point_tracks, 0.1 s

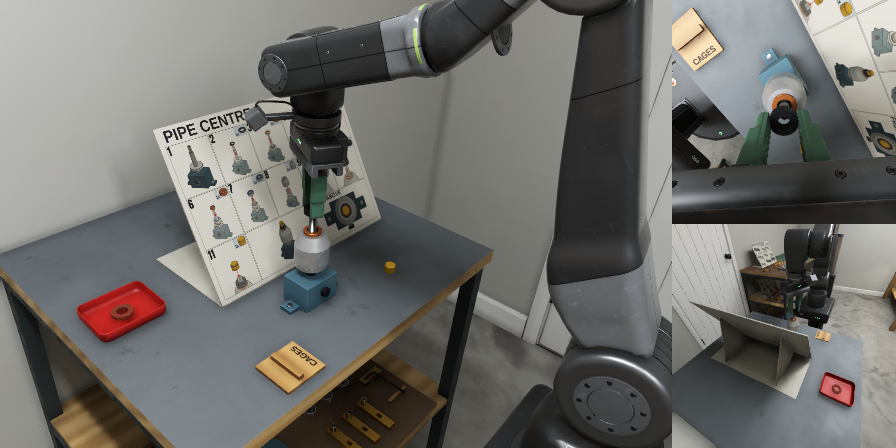R -35 -30 861, -5 86 51, -34 -50 80, 26. Base. Camera 598, 5 -86 -51
0: (315.2, 130.2, 0.800)
1: (317.2, 210.9, 0.843)
2: (307.9, 196.8, 0.879)
base: (0.000, 0.000, 0.000)

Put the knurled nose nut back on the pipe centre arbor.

0: (315.3, 133.1, 0.802)
1: (314.6, 209.3, 0.856)
2: (310.5, 203.1, 0.872)
